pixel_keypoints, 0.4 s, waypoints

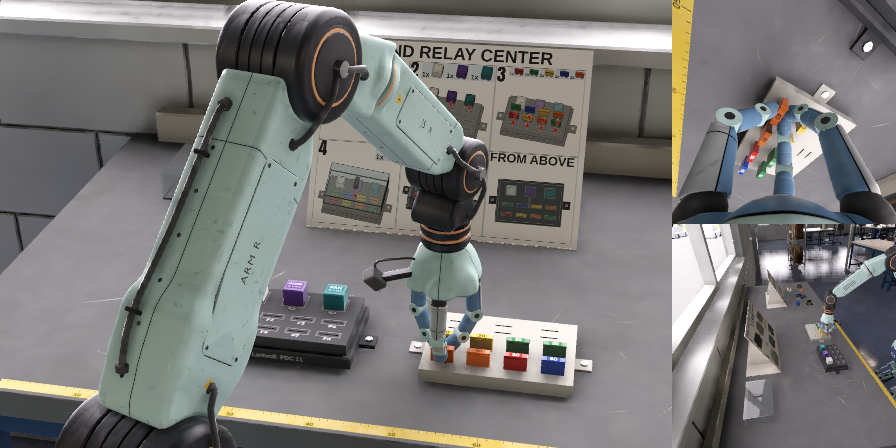R 134 151 1408, 2 88 48, 22 -47 85, 4, tips 0 -16 146, 5 4 146, -7 4 145. Base. Camera 844, -3 -88 -47

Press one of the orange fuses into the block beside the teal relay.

R606525491601663486606636497t500524485i473483475m527484477
